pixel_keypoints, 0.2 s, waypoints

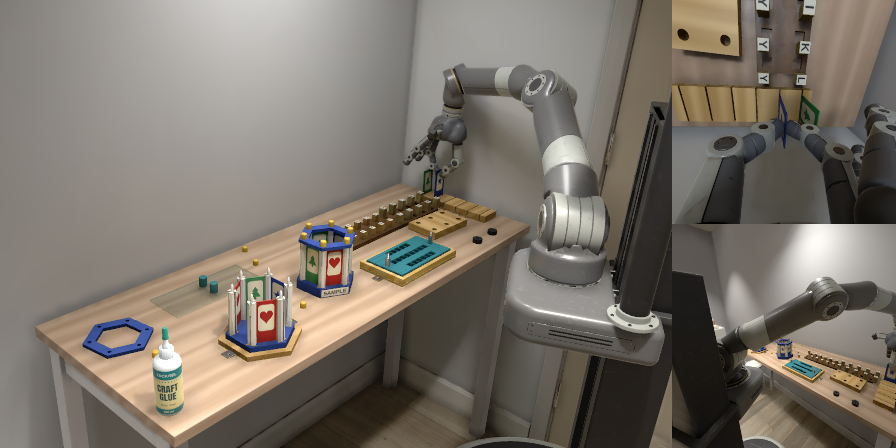R 320 -164 2099, -11 88 45, -74 -38 55, 0, tips 0 -11 176, 30 106 171, 0 9 178, -30 106 171. Base. Camera 788, 4 -91 -40

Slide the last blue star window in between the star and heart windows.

R610350490606408490600405490t500507497i500497502m500488495r500496502 B500500500
